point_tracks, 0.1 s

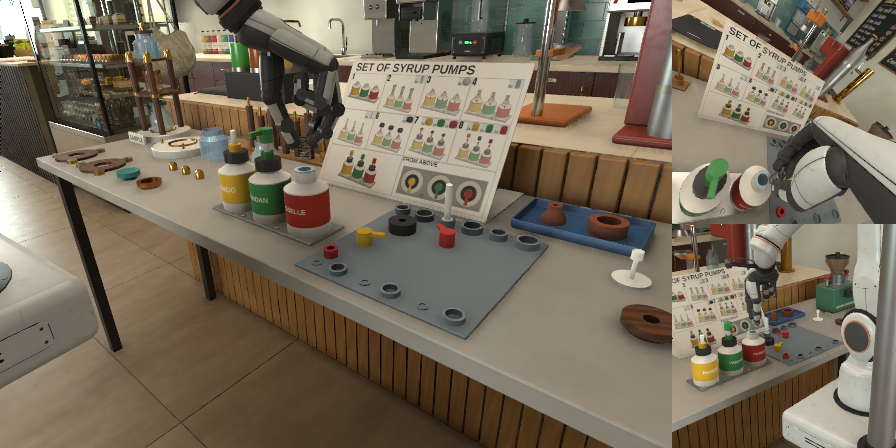R -54 -145 721, 4 91 41, 94 -18 29, 9, tips 21 51 177, 34 82 178, 9 81 177, -15 60 80, -31 60 72. Base. Camera 338, -4 -91 -41
0: (296.1, 57.3, 0.671)
1: (293.4, 135.9, 0.716)
2: (310.5, 133.8, 0.725)
3: (0.021, 0.051, 0.177)
4: (0.034, 0.082, 0.178)
5: (0.009, 0.081, 0.177)
6: (-0.015, 0.060, 0.080)
7: (-0.031, 0.060, 0.072)
base: (0.000, 0.000, 0.000)

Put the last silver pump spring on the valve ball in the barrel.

0: (294.8, 65.1, 0.687)
1: (294.8, 141.2, 0.734)
2: (306.3, 139.9, 0.739)
3: (0.022, 0.059, 0.174)
4: (0.032, 0.077, 0.176)
5: (0.009, 0.076, 0.175)
6: (-0.015, 0.059, 0.080)
